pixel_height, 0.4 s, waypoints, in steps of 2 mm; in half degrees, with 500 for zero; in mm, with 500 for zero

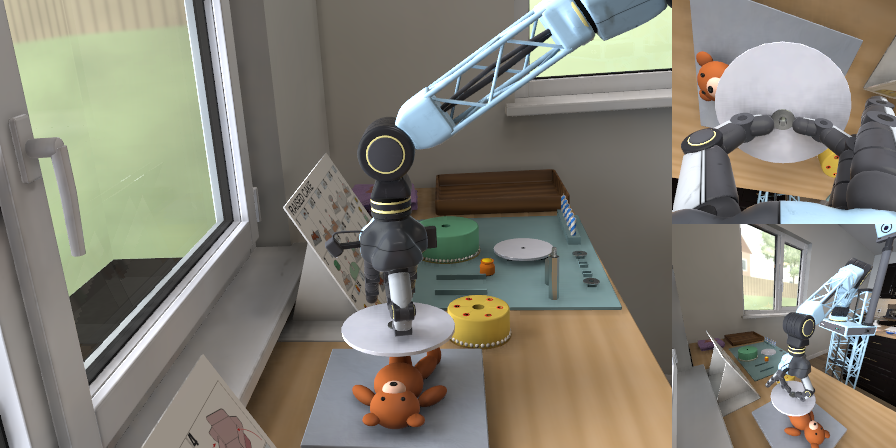R 55 499 1006, 0 100 -1, -6 1 100, 22, tips 0 -25 158, 30 111 168, 0 21 160, -30 108 170. Camera 1398, -3 31 95, 100 9 0

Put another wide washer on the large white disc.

R398322450500500500502t500499500i500500500m500501500r500501500
